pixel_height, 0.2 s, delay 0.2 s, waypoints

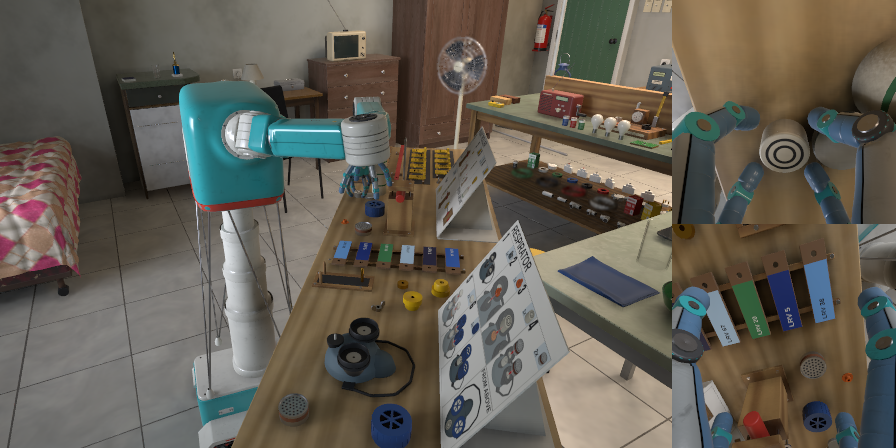R 75 480 1214, -1 100 0, -33 0 94, 126, tips 0 -73 123, 72 0 123, 0 72 123, -72 0 123. L 75 691 1684, 1 100 -1, 87 0 49, 51, tips 0 32 123, 32 0 123, 0 -32 123, -32 0 123. Base. Camera 707, -1 44 90, 100 2 0

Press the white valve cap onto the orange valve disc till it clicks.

R365185228500500499500 L358191017499500500494t500496500i496500500m500505500r504500500 B500500500
